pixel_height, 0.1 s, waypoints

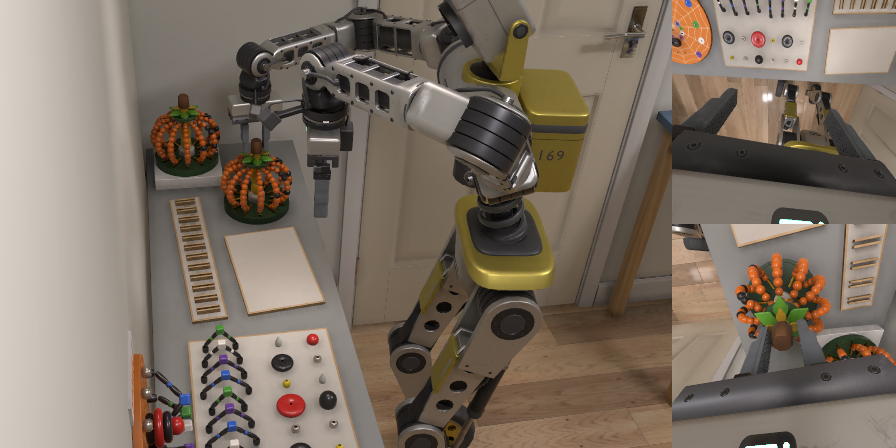R -130 995 1617, 0 100 0, -95 0 -31, 33. L 13 752 1106, 0 100 0, -2 0 100, 110. Base. Camera 1160, 3 60 80, 100 -5 0

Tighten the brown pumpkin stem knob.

R255145165500425500500 L319186408 B500500499
